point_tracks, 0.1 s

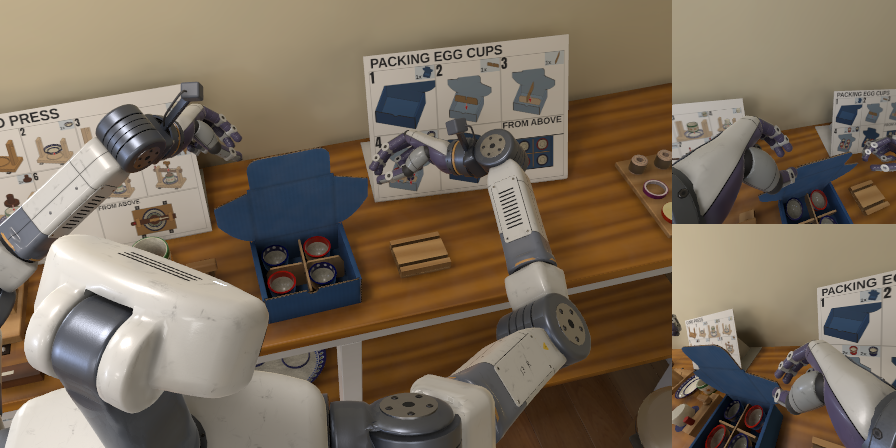R 81 -92 1241, -79 52 32, -25 -75 62, 12, tips 15 33 124, 23 61 126, 6 60 125, -10 40 66, -22 40 59. L -169 -126 1131, 64 37 67, 26 72 -65, 22, tips 15 -28 124, 24 -65 126, 6 -65 125, -10 -40 66, -22 -39 60. Base. Camera 1065, -3 -67 -74
0: (436.1, 133.8, 1.203)
1: (382.6, 177.8, 1.231)
2: (377.5, 165.3, 1.251)
3: (0.015, 0.033, 0.124)
4: (0.023, 0.061, 0.126)
5: (0.006, 0.060, 0.125)
6: (-0.010, 0.040, 0.066)
7: (-0.022, 0.040, 0.059)
10: (173.1, 110.3, 1.051)
11: (233.8, 154.2, 1.117)
12: (229.7, 137.5, 1.144)
13: (0.015, -0.028, 0.124)
14: (0.024, -0.065, 0.126)
15: (0.006, -0.065, 0.125)
16: (-0.010, -0.040, 0.066)
17: (-0.022, -0.039, 0.060)
base: (0.000, 0.000, 0.000)

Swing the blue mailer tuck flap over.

0: (431.1, 131.9, 1.211)
1: (376.9, 174.2, 1.238)
2: (372.5, 162.0, 1.259)
10: (180.9, 114.9, 1.060)
11: (240.8, 158.0, 1.127)
12: (236.5, 141.5, 1.154)
16: (-0.010, -0.040, 0.067)
17: (-0.021, -0.039, 0.060)
